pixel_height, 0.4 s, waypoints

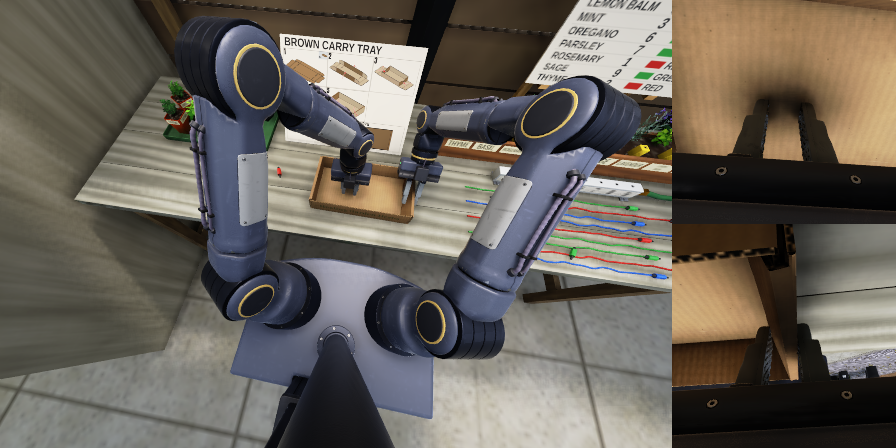R 226 604 336, -11 81 -58, 98 1 -19, 21. L 43 627 385, 0 100 -2, 99 0 -17, 26. Base. Camera 642, 0 92 39, 100 0 0

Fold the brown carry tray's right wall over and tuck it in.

R411199041496500501479 L348192002499500500501 B500500500
